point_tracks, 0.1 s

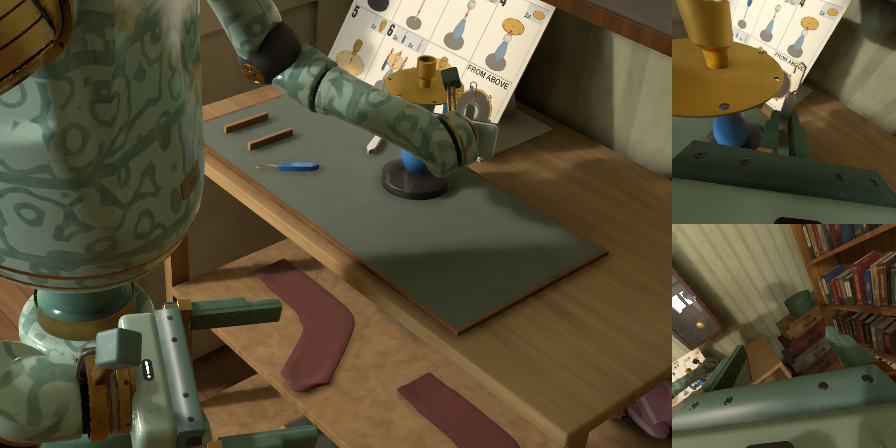R -42 116 846, 95 -7 31, 26 74 -63, 110. L 201 -148 1659, 25 -19 95, 96 19 -21, 13. Base. Camera 1656, 4 -83 -56
0: (126.8, 389.5, 0.809)
1: (263.4, 305.9, 0.887)
2: (301.2, 442.7, 0.805)
10: (454.8, 135.6, 1.545)
11: (476.6, 128.6, 1.655)
12: (455.5, 124.9, 1.662)
base: (0.000, 0.000, 0.000)

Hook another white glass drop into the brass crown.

0: (126.2, 389.4, 0.809)
1: (262.8, 305.8, 0.886)
2: (300.6, 442.6, 0.805)
10: (447.1, 135.7, 1.544)
11: (465.3, 128.0, 1.656)
12: (452.5, 125.7, 1.661)
